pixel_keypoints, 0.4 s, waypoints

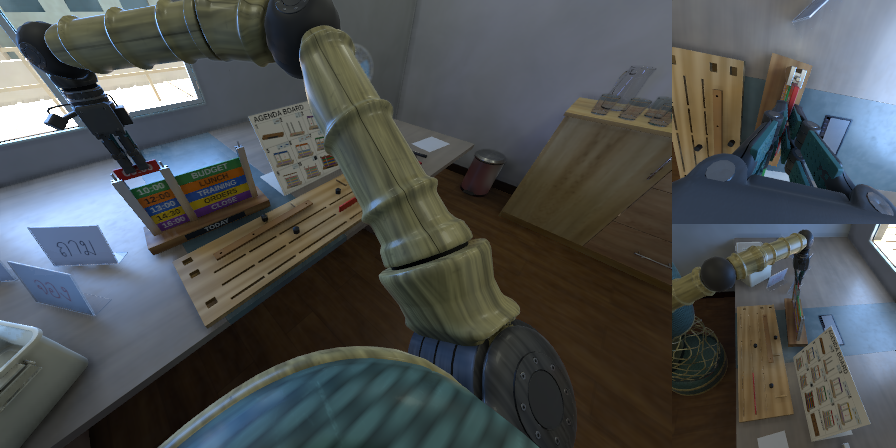R -523 -156 580, 1 72 70, -61 -55 57, 5. Camera 545, 0 -72 -69

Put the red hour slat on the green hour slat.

R273353534305424534304419525
